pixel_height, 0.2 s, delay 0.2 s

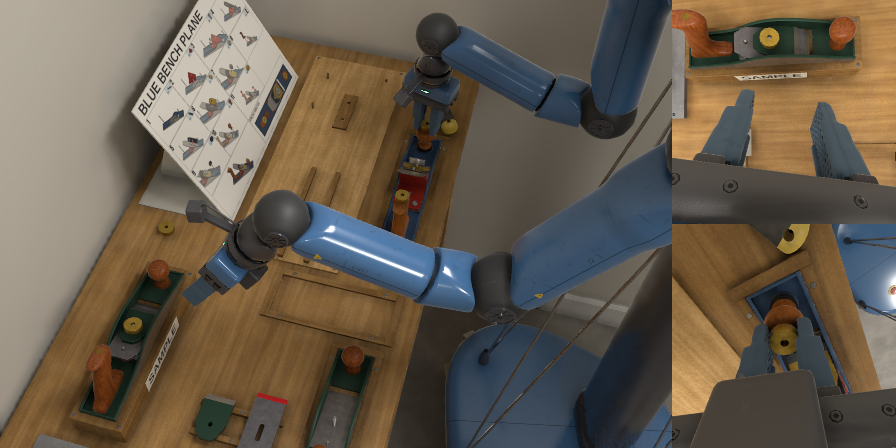R 176 1194 1150, 0 100 0, 85 -1 -53, 23. L -200 1058 690, -57 82 8, 43 21 88, 50. Base. Camera 1269, 0 80 60, 100 0 0

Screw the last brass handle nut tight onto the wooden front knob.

R426123075501604500498 L203282212 B500500500
